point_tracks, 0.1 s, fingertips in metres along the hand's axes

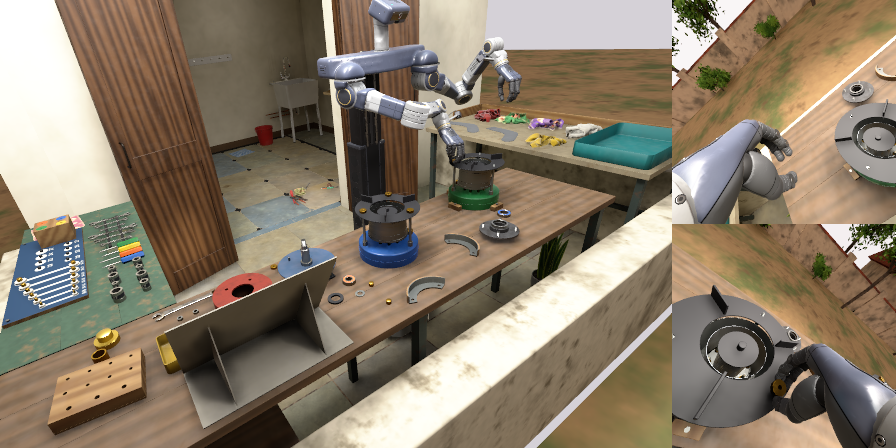R 521 -282 1655, 9 89 45, 44 37 -82, 15, tips 13 29 124, 24 62 125, 6 57 125, -10 43 56, -22 42 51. L 746 -550 1651, 9 88 47, -47 -38 80, 22, tips 15 -28 124, 24 -65 125, 6 -65 125, -10 -41 65, -22 -39 59. Base. Camera 782, -9 -88 -47
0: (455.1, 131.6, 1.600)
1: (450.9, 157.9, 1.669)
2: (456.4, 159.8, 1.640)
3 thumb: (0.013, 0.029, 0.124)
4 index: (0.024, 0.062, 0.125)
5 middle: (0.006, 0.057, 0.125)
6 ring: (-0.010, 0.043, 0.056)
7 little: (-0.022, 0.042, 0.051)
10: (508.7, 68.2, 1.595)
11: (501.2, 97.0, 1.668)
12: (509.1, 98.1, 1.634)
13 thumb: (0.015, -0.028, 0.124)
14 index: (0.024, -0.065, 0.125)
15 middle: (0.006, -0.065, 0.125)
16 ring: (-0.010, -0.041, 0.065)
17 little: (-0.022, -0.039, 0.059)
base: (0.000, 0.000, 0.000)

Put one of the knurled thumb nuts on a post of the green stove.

0: (455.2, 131.9, 1.601)
1: (450.6, 158.1, 1.672)
2: (456.7, 160.1, 1.640)
3 thumb: (0.012, 0.027, 0.124)
4 index: (0.024, 0.064, 0.125)
5 middle: (0.006, 0.060, 0.125)
6 ring: (-0.010, 0.042, 0.056)
7 little: (-0.022, 0.041, 0.051)
10: (508.8, 68.2, 1.596)
11: (501.3, 97.0, 1.669)
12: (509.2, 98.1, 1.635)
14 index: (0.024, -0.066, 0.125)
17 little: (-0.021, -0.039, 0.059)
